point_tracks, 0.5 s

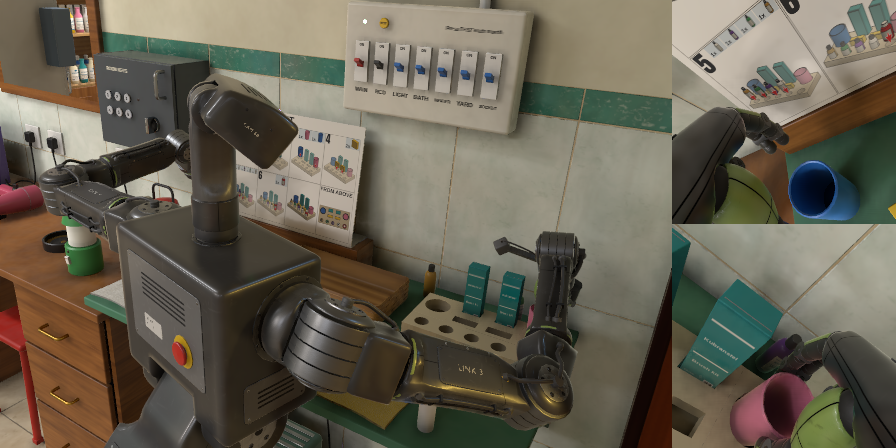R 423 190 1187, -4 92 39, 53 -31 79, 49, tips 15 14 124, 24 77 126, 6 78 125, -10 43 56, -22 42 51. L -329 -40 1552, -4 92 38, -33 35 -88, 83, tips 15 2 125, 24 -96 125, 6 -96 125, -10 -40 66, -21 -39 60. Base. Camera 1559, 4 -92 -39
0: (553.2, 263.4, 1.140)
1: (538.0, 323.4, 1.159)
2: (546.3, 308.5, 1.214)
3: (0.015, 0.014, 0.124)
4: (0.024, 0.077, 0.126)
5: (0.006, 0.078, 0.125)
6: (-0.010, 0.043, 0.056)
7: (-0.022, 0.042, 0.051)
10: (210.2, 165.0, 1.506)
11: (201.7, 214.6, 1.507)
12: (221.6, 202.1, 1.597)
13: (0.015, 0.002, 0.125)
14: (0.024, -0.096, 0.125)
15: (0.006, -0.096, 0.125)
16: (-0.010, -0.040, 0.066)
17: (-0.021, -0.039, 0.060)
base: (0.000, 0.000, 0.000)

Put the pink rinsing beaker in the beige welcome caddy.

0: (551.8, 268.8, 1.144)
1: (537.6, 326.8, 1.170)
2: (544.1, 315.0, 1.212)
3: (0.016, 0.032, 0.122)
4: (0.023, 0.068, 0.124)
5: (0.007, 0.069, 0.123)
10: (210.0, 165.0, 1.506)
11: (201.5, 214.6, 1.507)
12: (221.5, 202.1, 1.597)
17: (-0.021, -0.039, 0.059)
